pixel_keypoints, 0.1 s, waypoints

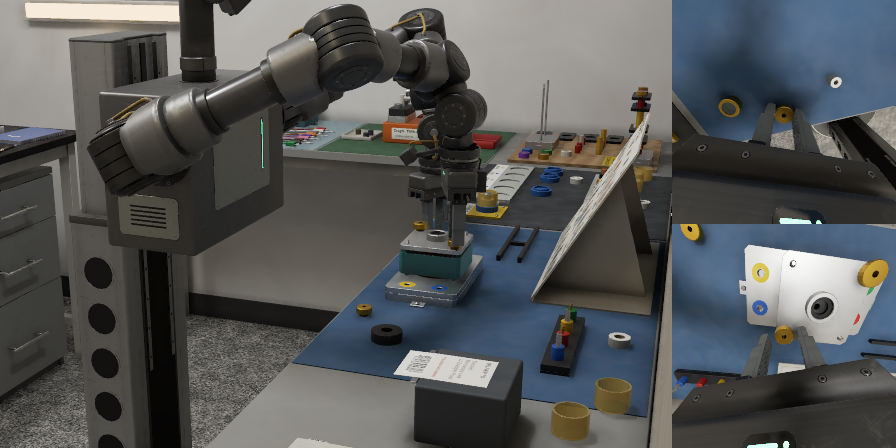R 204 18 1605, 0 96 28, 0 -28 96, 38. L 201 10 1948, 0 96 27, -76 18 -62, 25. Base. Camera 566, 0 -96 -28

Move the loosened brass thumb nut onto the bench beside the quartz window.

R620415501619526501615511501 L598422501589509502603504500 B500500499
